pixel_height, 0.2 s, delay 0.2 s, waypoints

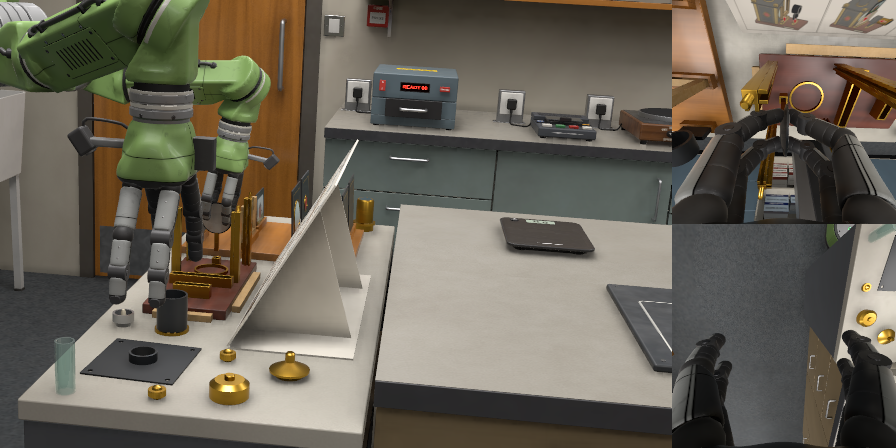R -160 283 886, 0 100 0, 10 0 100, 126, tips 18 -74 147, 18 74 147, -18 74 147, -18 -74 147. L -196 428 1679, -16 99 1, -9 0 -100, 0, tips 18 8 144, 18 -7 144, -18 -8 144, -18 8 144. Base. Camera 543, 1 25 97, 100 -6 0

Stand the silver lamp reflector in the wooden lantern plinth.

R158267261500500500500 L217220105500500499500t500475484i500534476m500534476r500464474 B500500500
